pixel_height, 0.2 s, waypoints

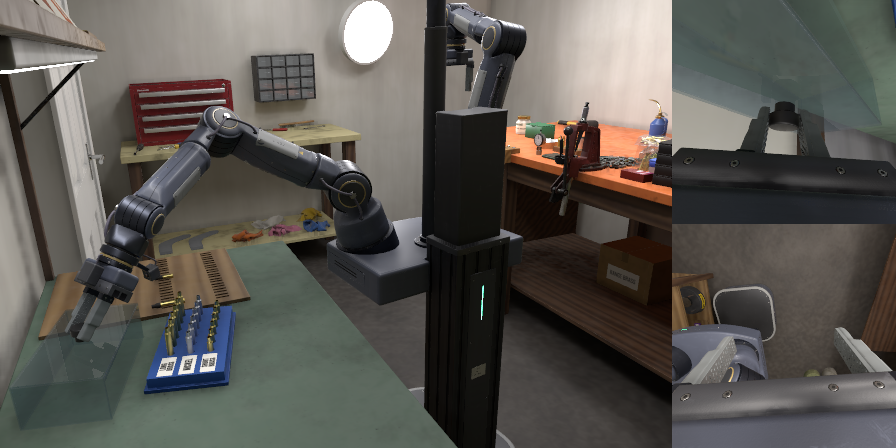R 377 139 1769, 0 100 0, 88 0 48, 110. L -463 450 819, -40 74 -54, 80 -1 -60, 31. Base. Camera 547, -1 31 95, 100 4 0

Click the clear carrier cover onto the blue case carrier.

R453088408500500500500 L078318119501500500469 B500500500
